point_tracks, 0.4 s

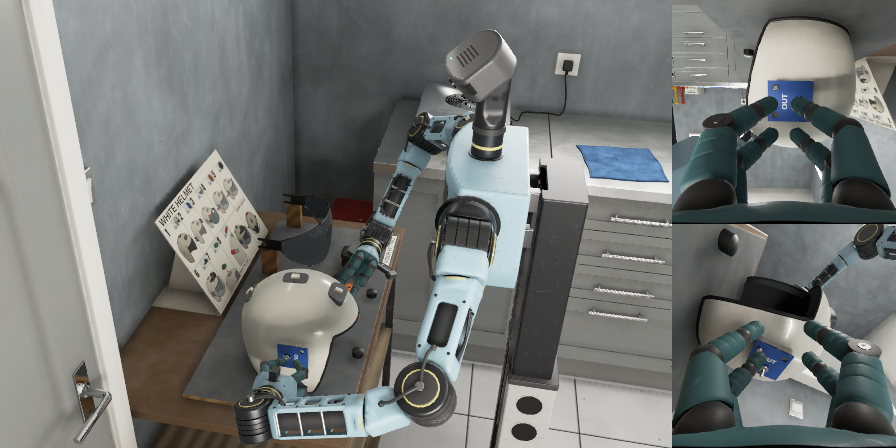R 38 148 1782, -34 54 -77, 44 -64 -63, 37, tips 19 -26 131, 19 27 131, -19 27 131, -19 -27 132. L -97 302 1489, 21 -18 96, -98 -12 19, 11, tips 19 14 131, 19 -14 131, -19 -14 131, -19 14 131. Base. Camera 1189, 1 -85 -52
0: (365.7, 255.5, 1.875)
1: (345.5, 290.4, 1.800)
2: (355.9, 276.8, 1.764)
3: (0.019, -0.026, 0.131)
4: (0.019, 0.027, 0.131)
5: (-0.019, 0.027, 0.131)
6: (-0.019, -0.027, 0.132)
10: (270.3, 395.1, 1.374)
11: (280.0, 369.8, 1.492)
12: (294.9, 372.2, 1.487)
13: (0.019, 0.014, 0.131)
14: (0.019, -0.014, 0.131)
15: (-0.019, -0.014, 0.131)
16: (-0.019, 0.014, 0.131)
base: (0.000, 0.000, 0.000)

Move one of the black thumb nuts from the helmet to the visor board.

0: (386.6, 274.6, 1.857)
1: (361.1, 302.5, 1.774)
2: (361.6, 281.4, 1.754)
3: (0.019, -0.027, 0.131)
6: (-0.019, -0.027, 0.131)
10: (270.3, 395.1, 1.374)
11: (279.9, 369.8, 1.492)
12: (294.8, 372.2, 1.487)
13: (0.019, 0.014, 0.130)
15: (-0.019, -0.014, 0.132)
16: (-0.019, 0.015, 0.131)
